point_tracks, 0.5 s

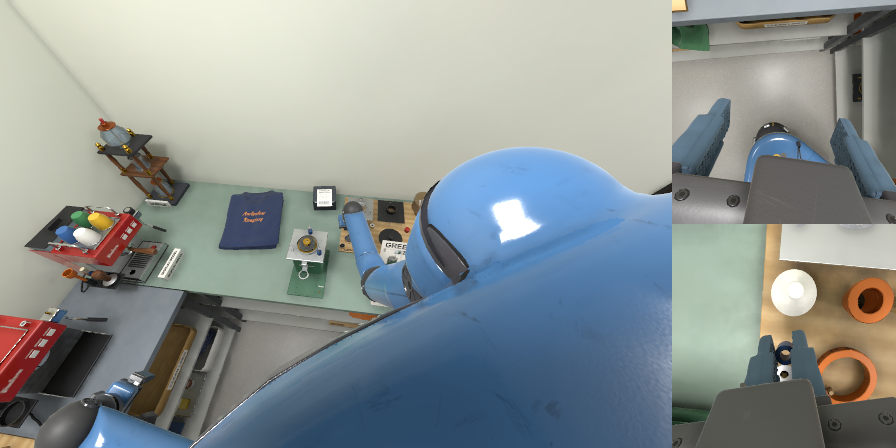R 56 13 1058, -3 28 96, 99 -13 7, 17. L -517 442 565, -32 44 84, 37 -76 54, 94. Base. Head -38 55. Camera 1741, 0 -57 -82
0: (349.1, 218.1, 0.943)
1: (343.0, 226.2, 1.057)
2: (350.6, 225.2, 1.059)
10: (103.8, 410.8, 0.464)
11: (148.4, 373.0, 0.595)
12: (109.2, 426.3, 0.534)
base: (0.000, 0.000, 0.000)
head: (-0.663, 0.960)

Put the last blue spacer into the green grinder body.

0: (343.8, 211.9, 0.875)
1: (337.1, 224.1, 0.983)
2: (342.8, 221.4, 0.991)
10: (103.8, 410.8, 0.464)
11: (148.4, 372.9, 0.595)
12: (109.2, 426.3, 0.534)
